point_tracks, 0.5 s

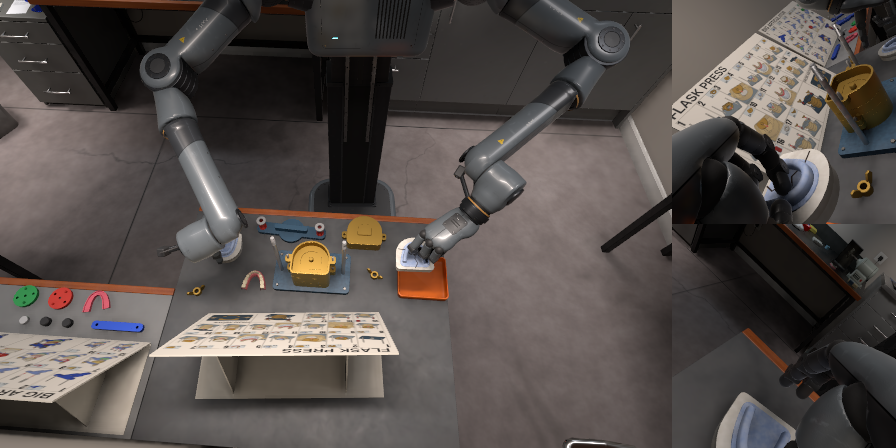R -297 40 975, 1 49 87, -9 -87 49, 93, tips 17 -8 123, 29 101 124, 6 102 124, -13 40 67. L 200 65 863, -19 60 78, 80 -36 48, 0, tips 17 -39 107, 25 -57 109, 6 -44 64, -14 -43 57. Base. Camera 926, 0 -50 -86
0: (205.5, 214.4, 0.870)
1: (218.2, 258.5, 0.947)
2: (220.9, 219.4, 1.003)
3: (0.017, -0.008, 0.123)
4: (0.029, 0.101, 0.124)
5: (0.006, 0.102, 0.124)
6: (-0.013, 0.040, 0.067)
10: (444.8, 219.4, 0.770)
11: (425.7, 249.8, 0.867)
12: (419.7, 253.3, 0.858)
13: (0.017, -0.039, 0.107)
14: (0.025, -0.057, 0.109)
15: (0.006, -0.044, 0.064)
16: (-0.014, -0.043, 0.057)
base: (0.000, 0.000, 0.000)

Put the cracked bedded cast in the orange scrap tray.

0: (205.5, 213.9, 0.870)
1: (218.1, 258.1, 0.947)
2: (220.9, 219.1, 1.002)
10: (455.6, 237.4, 0.832)
11: (436.7, 263.8, 0.930)
12: (431.0, 267.2, 0.920)
13: (0.020, -0.053, 0.098)
14: (0.024, -0.042, 0.099)
15: (0.006, -0.045, 0.065)
16: (-0.013, -0.042, 0.058)
